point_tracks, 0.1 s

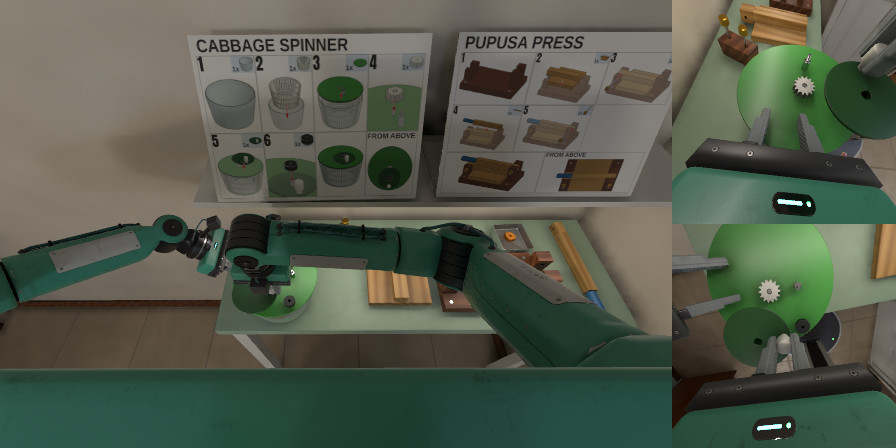R -147 146 678, -1 56 83, 100 3 -1, 19. L -222 104 782, 75 39 54, -1 81 -58, 40. Base. Head 0 54. Camera 1703, 0 -58 -81
0: (259.3, 263.5, 0.578)
1: (261.4, 287.2, 0.678)
2: (278.8, 287.7, 0.677)
10: (204.9, 246.9, 0.718)
11: (247.8, 273.5, 0.765)
12: (251.9, 252.9, 0.800)
base: (0.000, 0.000, 0.000)
head: (-0.002, 0.950)

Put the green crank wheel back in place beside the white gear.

0: (272.3, 252.3, 0.584)
1: (276.7, 277.6, 0.684)
2: (285.5, 277.8, 0.683)
10: (205.8, 248.0, 0.721)
11: (248.2, 274.7, 0.768)
12: (252.3, 254.2, 0.803)
